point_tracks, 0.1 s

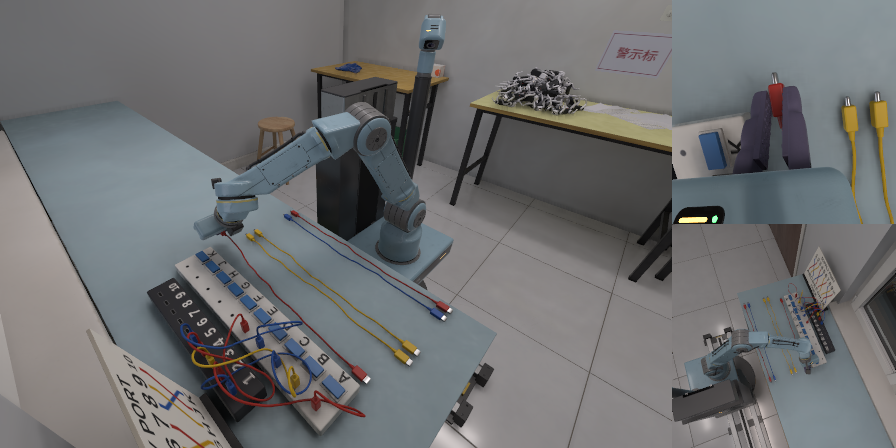R -299 11 808, -45 37 81, 70 -42 58, 11. Base. Camera 555, 2 -80 -60
0: (230.2, 209.0, 0.710)
1: (217.1, 229.8, 0.799)
2: (227.6, 224.8, 0.817)
base: (0.000, 0.000, 0.000)

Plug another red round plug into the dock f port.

0: (225.7, 190.5, 0.713)
1: (217.2, 216.4, 0.803)
2: (224.3, 213.7, 0.814)
